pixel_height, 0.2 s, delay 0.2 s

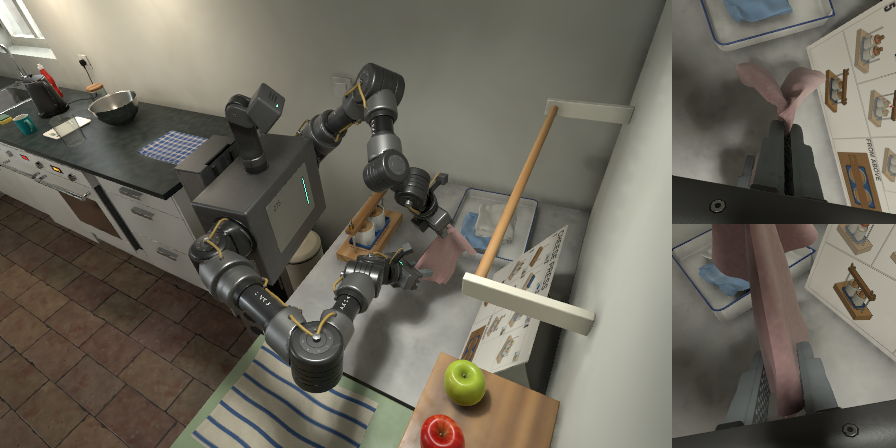R 122 877 762, 73 54 42, 52 -3 -85, 23. L 171 764 786, 38 91 19, 52 -3 -85, 3. Base. Camera 1026, -10 66 75, 99 14 0

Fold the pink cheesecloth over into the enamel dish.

R424268150500500500489 L441231262500500500501 B500500500
